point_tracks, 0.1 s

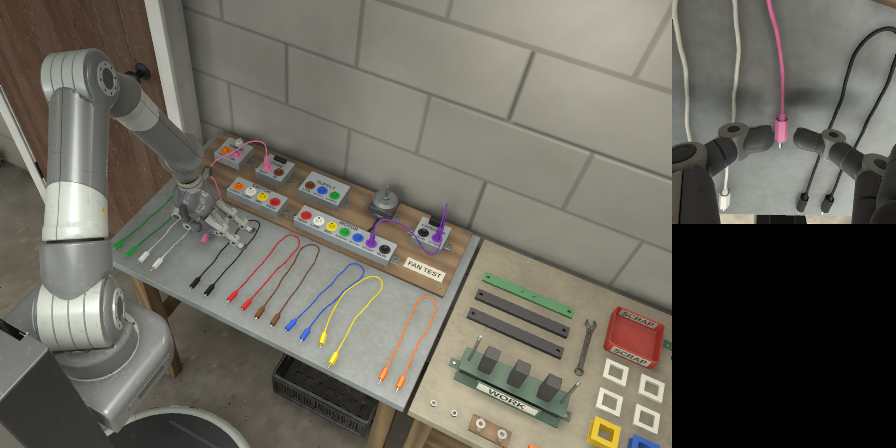R -354 18 1593, 4 66 75, 95 20 -23, 17, tips 0 -21 158, 30 123 159, 0 19 160, -30 125 157. Base. Camera 1289, 6 -64 -77
0: (194.6, 198.8, 1.503)
1: (198.0, 228.1, 1.597)
2: (210.4, 231.0, 1.589)
3: (0.000, -0.021, 0.158)
4: (0.030, 0.123, 0.159)
5: (0.000, 0.019, 0.160)
6: (-0.030, 0.125, 0.157)
base: (0.000, 0.000, 0.000)

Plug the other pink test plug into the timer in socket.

0: (194.8, 199.5, 1.505)
1: (198.1, 228.7, 1.599)
2: (210.6, 231.6, 1.591)
3: (0.000, -0.022, 0.158)
4: (0.030, 0.125, 0.157)
5: (0.000, 0.020, 0.160)
base: (0.000, 0.000, 0.001)
